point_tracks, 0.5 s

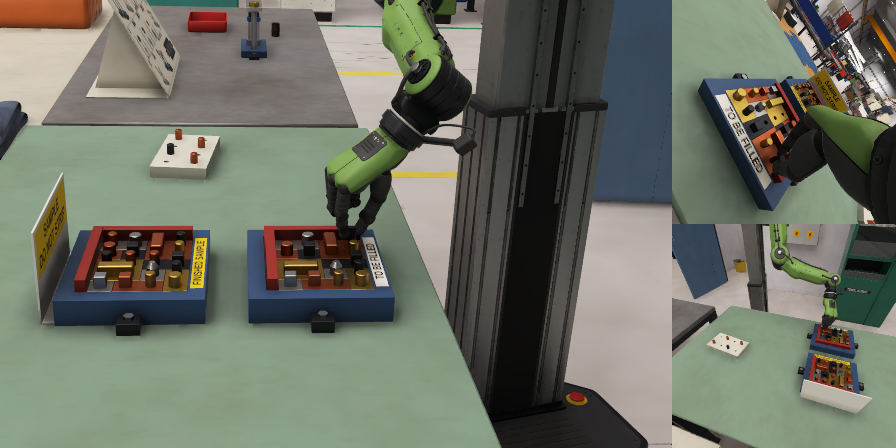R 19 5 1264, -16 80 58, -87 17 -46, 2, tips 17 33 124, 17 55 126, 7 45 62, -11 43 56. Base. Camera 558, 4 -92 -39
0: (364.6, 152.0, 1.194)
1: (356.2, 225.1, 1.269)
2: (342.1, 227.9, 1.258)
3: (0.017, 0.033, 0.124)
4: (0.017, 0.055, 0.126)
5: (0.007, 0.045, 0.062)
6: (-0.011, 0.043, 0.056)
base: (0.000, 0.000, 0.000)

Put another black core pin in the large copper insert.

0: (363.7, 154.6, 1.196)
1: (358.0, 226.9, 1.272)
2: (339.2, 230.7, 1.258)
3: (0.017, 0.028, 0.124)
4: (0.017, 0.061, 0.126)
5: (0.007, 0.045, 0.063)
